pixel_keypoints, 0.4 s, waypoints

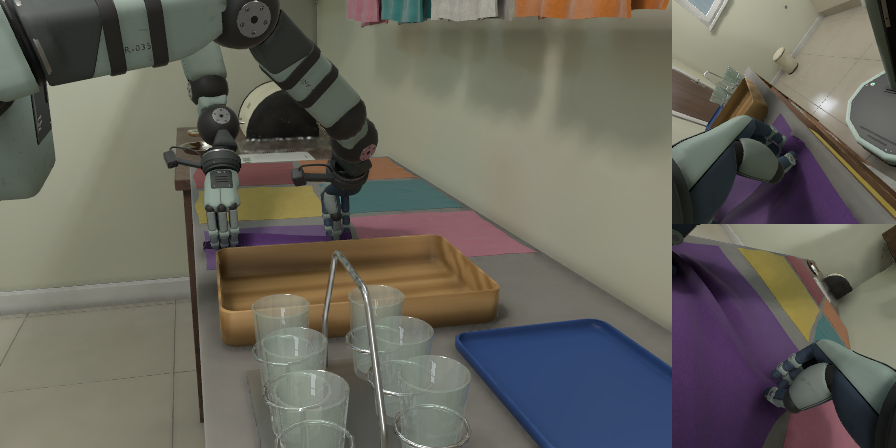R -4 17 1063, 1 96 29, -21 -29 94, 9, tips 13 23 104, 17 48 107, 3 40 105, -10 38 102. L -190 31 1027, 0 96 28, -20 -28 94, 0, tips 15 -38 100, 17 -50 103, 4 -39 104, -11 -44 103. Base. Camera 342, 0 -96 -29

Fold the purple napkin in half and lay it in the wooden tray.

R495412500498520503496516495t503533486i499480491m501489495r500500500 L378420501382525503382533499t501483492i500512496m501509496r500505500 B500500500
